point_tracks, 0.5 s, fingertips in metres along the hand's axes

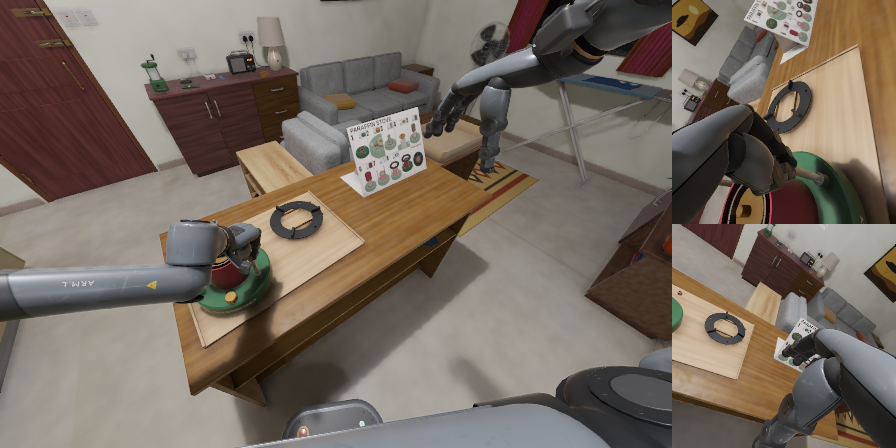R 195 -126 357, 0 68 73, -36 -68 63, 96, tips 17 -13 122, 29 106 123, 6 107 125, -18 107 121. L -225 83 595, -15 63 76, -28 71 -64, 0, tips 16 -38 123, 23 -46 123, 6 -56 123, -14 -43 57. Camera 660, 0 -69 -73
0: (497.6, 49.9, 0.269)
1: (486.3, 162.5, 0.320)
2: (433.9, 128.8, 0.393)
3 thumb: (0.017, -0.013, 0.122)
4 index: (0.029, 0.106, 0.123)
5 middle: (0.006, 0.107, 0.125)
6 ring: (-0.018, 0.107, 0.121)
10: (242.8, 226.3, 0.503)
11: (248.4, 257.3, 0.588)
12: (252.4, 251.2, 0.601)
13 thumb: (0.016, -0.038, 0.123)
14 index: (0.023, -0.046, 0.123)
15 middle: (0.006, -0.056, 0.123)
16 ring: (-0.014, -0.043, 0.057)

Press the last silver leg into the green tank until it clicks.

0: (494.6, 50.3, 0.272)
1: (484.1, 161.6, 0.323)
2: (432.5, 128.5, 0.397)
10: (245.4, 233.7, 0.524)
11: (250.5, 263.4, 0.608)
12: (254.3, 257.5, 0.621)
13 thumb: (0.022, -0.073, 0.105)
14 index: (0.022, -0.031, 0.116)
15 middle: (0.006, -0.038, 0.115)
16 ring: (-0.013, -0.043, 0.057)
